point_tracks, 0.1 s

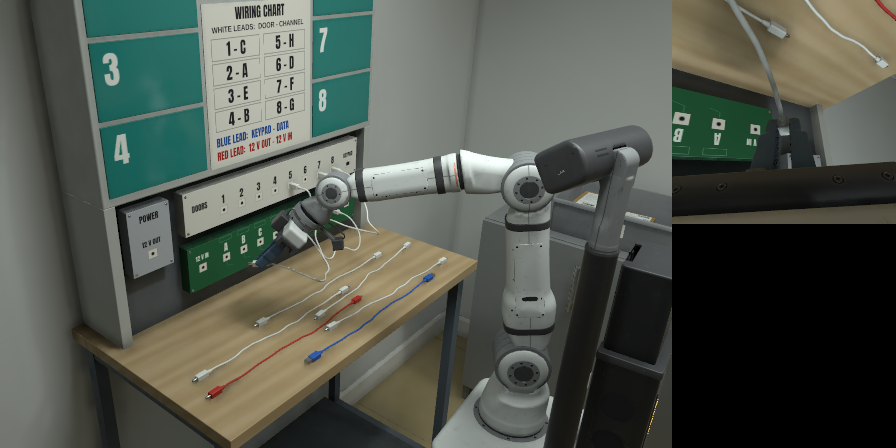R -156 77 1316, -69 65 31, -2 41 -91, 11. Base. Camera 774, 2 -91 -41
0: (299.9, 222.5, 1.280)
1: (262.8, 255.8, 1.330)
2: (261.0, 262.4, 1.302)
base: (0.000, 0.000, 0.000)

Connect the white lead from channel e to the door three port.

0: (311.9, 207.6, 1.285)
1: (276.2, 239.7, 1.343)
2: (273.7, 243.7, 1.325)
